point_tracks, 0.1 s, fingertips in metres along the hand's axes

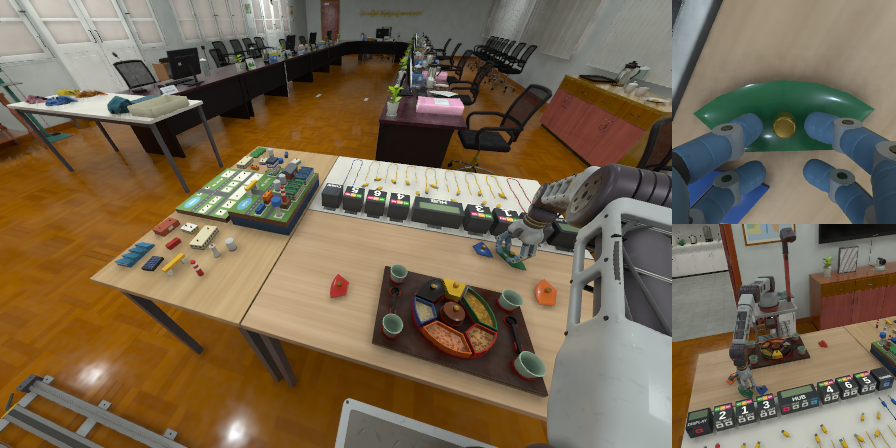R 642 110 831, 0 74 67, 28 64 -71, 27, tips 18 -22 147, 18 22 147, -18 21 147, -18 -21 146. Base. Head 15 42. Camera 674, 0 -74 -67
0: (526.8, 229.1, 0.750)
1: (503.0, 247.9, 0.847)
2: (513.6, 257.3, 0.814)
3 thumb: (0.018, -0.022, 0.147)
4 index: (0.018, 0.022, 0.147)
5 middle: (-0.018, 0.021, 0.147)
6 ring: (-0.018, -0.021, 0.146)
base: (0.000, 0.000, 0.000)
head: (0.264, 0.740)

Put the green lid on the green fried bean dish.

0: (526.6, 229.3, 0.751)
1: (503.7, 248.8, 0.845)
2: (512.6, 256.7, 0.817)
3 thumb: (0.018, -0.017, 0.147)
4 index: (0.018, 0.017, 0.147)
5 middle: (-0.018, 0.017, 0.147)
6 ring: (-0.018, -0.018, 0.146)
head: (0.265, 0.739)
